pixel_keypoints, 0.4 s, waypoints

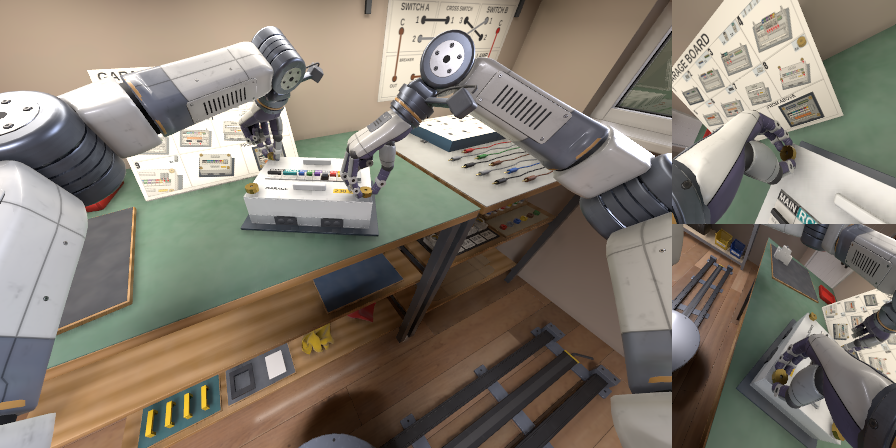R 60 -70 442, 0 75 66, -99 7 -8, 18, tips 15 30 124, 24 63 126, 6 63 125, -10 41 57, -22 42 52. L -161 -180 568, 1 75 66, 73 45 -52, 18, tips 14 -30 124, 23 -63 125, 6 -63 125, -10 -41 57, -21 -40 52. Base. Head -2 41. Camera 336, 0 -75 -66

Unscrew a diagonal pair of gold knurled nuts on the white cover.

R535351500533444507524449494t501515496i498493498m500493497r500500500l500500500 L425314500439394513432392487t502484496i500507497m500506498r500499499l500499499 B500500500
